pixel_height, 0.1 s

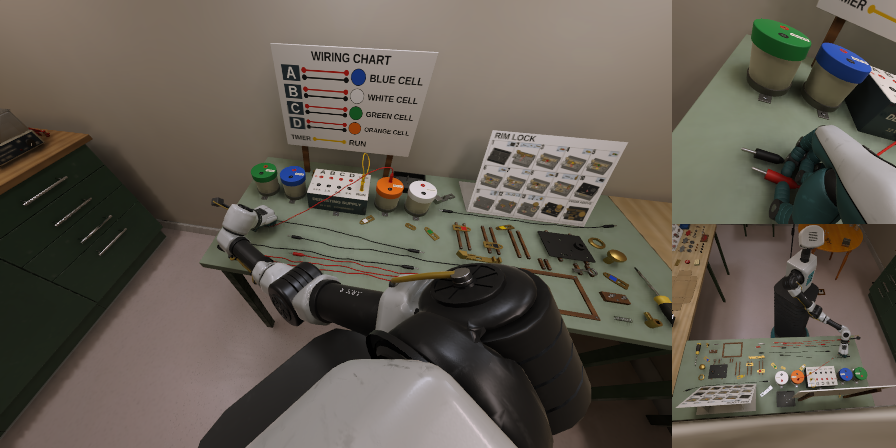R -281 660 536, -25 96 12, 44 0 90, 0, tips 18 35 106, 19 56 108, 7 44 72, -10 40 64, -21 39 57. Base. Head -38 50. Camera 657, 0 77 64, 100 -1 0

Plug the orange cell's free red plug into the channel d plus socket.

R259223006t501515491i503485489m500500497r500500498l501501498 B500500500
